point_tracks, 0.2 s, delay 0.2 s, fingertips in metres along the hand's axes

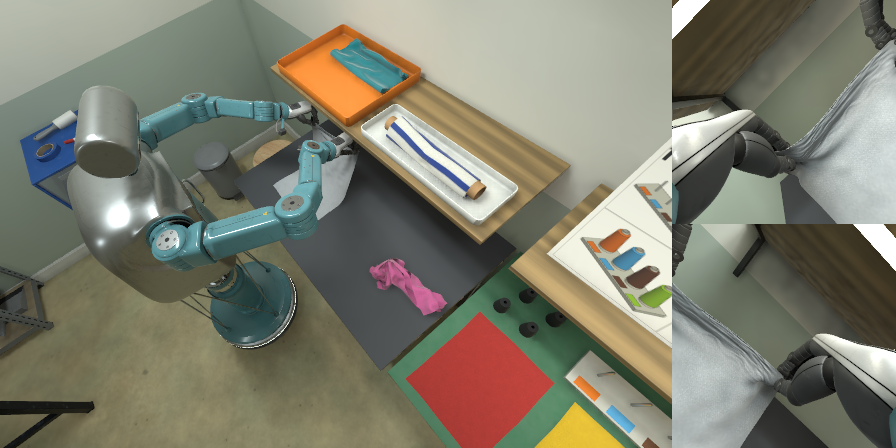R 56 -264 1154, 40 22 89, 63 -77 -10, 0, tips 15 47 121, 22 52 124, 4 52 123. L -86 -407 1266, 44 27 86, -73 66 17, 0, tips 14 -43 124, 22 -54 126, 4 -48 125. Base. Camera 1073, -13 -49 -86
0: (337.1, 135.7, 1.047)
1: (348.5, 153.0, 1.155)
2: (351.9, 148.7, 1.153)
3 thumb: (0.015, 0.047, 0.121)
4 index: (0.022, 0.052, 0.124)
5 middle: (0.004, 0.052, 0.123)
10: (297.1, 103.8, 1.163)
11: (311.7, 123.2, 1.267)
12: (315.3, 119.6, 1.264)
13 thumb: (0.014, -0.043, 0.124)
14 index: (0.022, -0.054, 0.126)
15 middle: (0.004, -0.048, 0.125)
base: (0.000, 0.000, 0.000)

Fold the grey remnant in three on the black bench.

0: (341.2, 137.7, 1.064)
1: (352.0, 154.5, 1.172)
2: (355.4, 150.3, 1.170)
3 thumb: (0.019, 0.071, 0.108)
4 index: (0.019, 0.033, 0.114)
5 middle: (0.005, 0.045, 0.119)
10: (301.2, 105.7, 1.180)
11: (315.2, 124.7, 1.284)
12: (318.8, 121.2, 1.281)
13 thumb: (0.020, -0.079, 0.105)
14 index: (0.019, -0.027, 0.113)
15 middle: (0.005, -0.035, 0.118)
